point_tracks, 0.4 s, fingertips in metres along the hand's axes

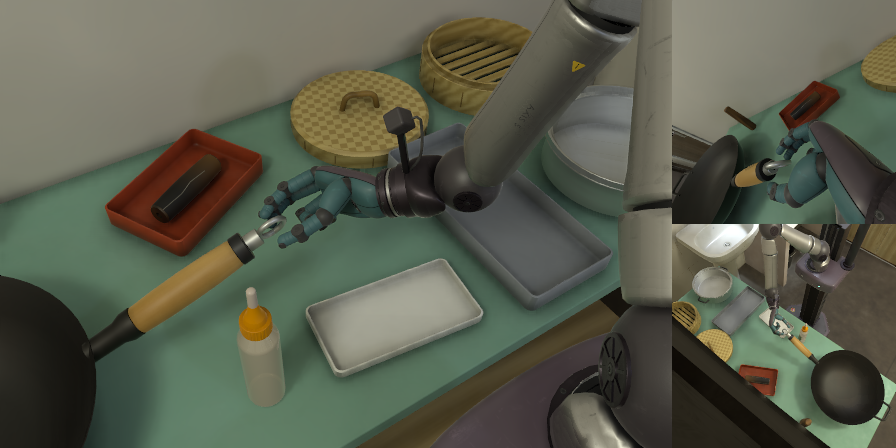R -72 -1 779, -82 57 -7, -41 -50 77, 39, tips 15 13 124, 24 67 125, 6 67 125, -10 40 66, -21 39 59. Base. Camera 1620, 1 -67 -74
0: (356.4, 168.0, 0.788)
1: (285.2, 234.8, 0.757)
2: (269.1, 211.0, 0.802)
3 thumb: (0.015, 0.013, 0.124)
4 index: (0.024, 0.067, 0.125)
5 middle: (0.006, 0.067, 0.125)
6 ring: (-0.010, 0.040, 0.066)
7 little: (-0.021, 0.039, 0.059)
base: (0.000, 0.000, 0.000)

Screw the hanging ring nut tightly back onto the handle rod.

0: (356.6, 166.8, 0.787)
1: (287.7, 237.1, 0.770)
2: (266.2, 205.6, 0.789)
4 index: (0.024, 0.059, 0.125)
5 middle: (0.006, 0.059, 0.125)
7 little: (-0.022, 0.039, 0.059)
